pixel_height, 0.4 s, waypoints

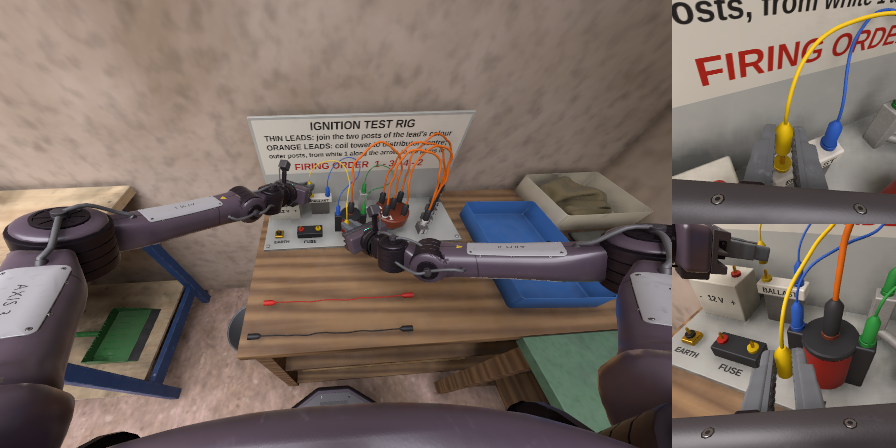R 36 504 446, -43 42 80, 88 0 48, 13. L -95 495 619, 40 42 82, 90 0 -44, 13. Base. Head -3 48. Camera 645, 0 75 66, 100 0 0

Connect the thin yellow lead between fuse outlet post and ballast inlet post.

R347224140500500500487 L308189131500501501487 B500500500
